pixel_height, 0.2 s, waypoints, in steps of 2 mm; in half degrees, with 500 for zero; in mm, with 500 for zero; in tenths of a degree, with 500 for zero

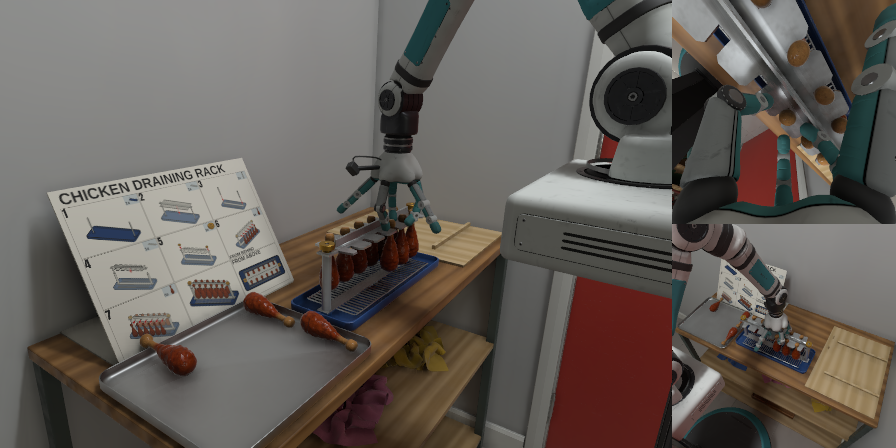R 130 301 975, 0 100 0, 58 0 82, 49, tips 0 -34 146, 113 -36 129, 16 26 145, -20 26 147, -112 -36 130. Base. Camera 1234, 1 30 95, 100 -2 0

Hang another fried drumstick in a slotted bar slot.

R393214472500500500506t500500500i499500501m509506502r500500500l500500500 B500500500
